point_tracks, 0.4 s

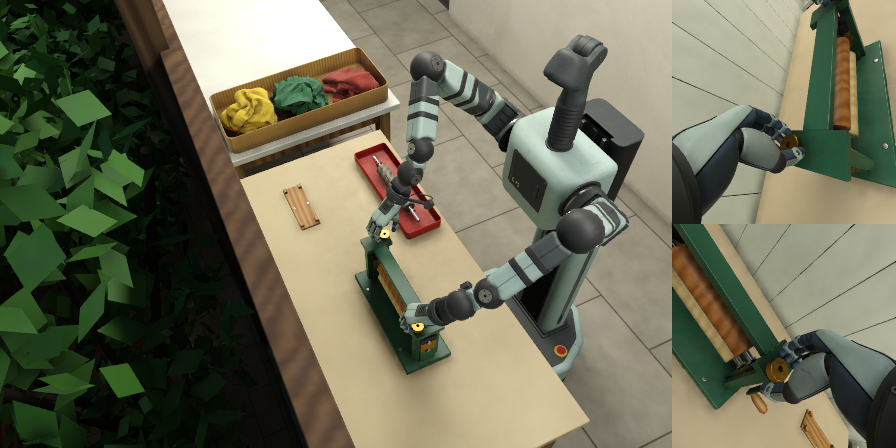R 144 28 1596, 9 62 78, -82 49 -30, 42, tips 13 12 104, 18 67 105, 4 67 105, -11 67 102. L 209 256 1410, 9 62 78, 93 23 -29, 22, tips 19 -24 104, 18 -58 106, 2 -57 105, -11 -52 102. Base. Camera 1487, -9 -62 -78
0: (384.1, 205.9, 1.502)
1: (393.5, 227.5, 1.605)
2: (376.4, 238.3, 1.587)
3: (0.013, 0.012, 0.104)
4: (0.018, 0.067, 0.105)
5: (0.004, 0.067, 0.105)
6: (-0.011, 0.067, 0.102)
10: (418.7, 299.9, 1.316)
11: (425.4, 326.4, 1.404)
12: (409.5, 321.7, 1.416)
13: (0.019, -0.024, 0.104)
14: (0.018, -0.058, 0.106)
15: (0.002, -0.057, 0.105)
16: (-0.011, -0.052, 0.102)
base: (0.000, 0.000, 0.000)

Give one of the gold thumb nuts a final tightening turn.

0: (384.1, 205.8, 1.503)
1: (393.5, 227.4, 1.605)
2: (376.5, 238.1, 1.587)
3: (0.012, 0.012, 0.104)
5: (0.004, 0.066, 0.105)
10: (418.6, 299.6, 1.316)
11: (426.5, 325.1, 1.405)
12: (408.5, 322.1, 1.415)
13: (0.019, -0.021, 0.104)
14: (0.018, -0.061, 0.106)
15: (0.002, -0.060, 0.105)
16: (-0.011, -0.055, 0.102)
